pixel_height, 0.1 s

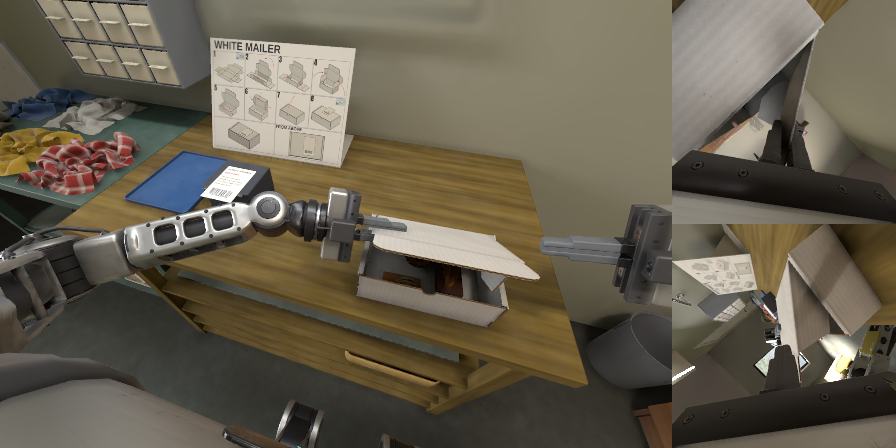R 294 281 212, -87 32 37, 10 86 -51, 0. L 102 328 277, 99 15 -5, 15 -83 54, 8. Base. Head 17 48. Camera 455, 0 74 67, 100 0 0

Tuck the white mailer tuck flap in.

R545238188503493484501 L396232126499500499492 B500500500
